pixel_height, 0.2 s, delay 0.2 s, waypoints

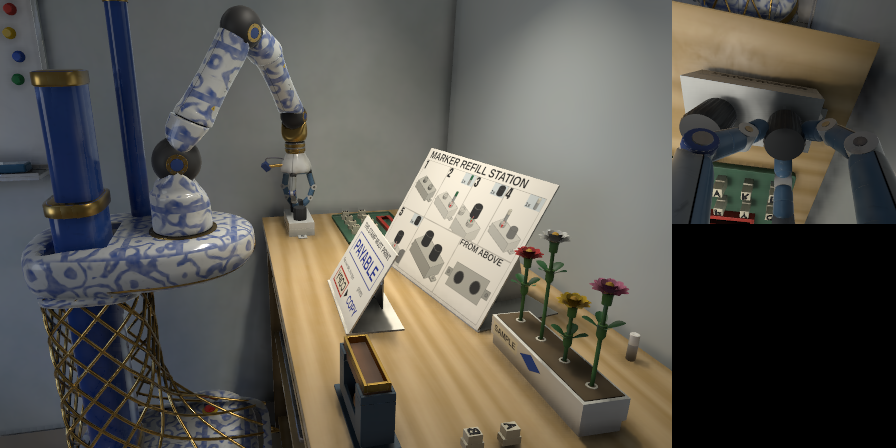R -116 416 1478, 2 100 0, 15 -1 99, 31, tips 0 -24 146, 20 15 147, -19 10 146. Base. Camera 488, 0 31 95, 100 0 0

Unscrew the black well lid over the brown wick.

R295201071499445501486t500515493i481477486m524494488 B500500500
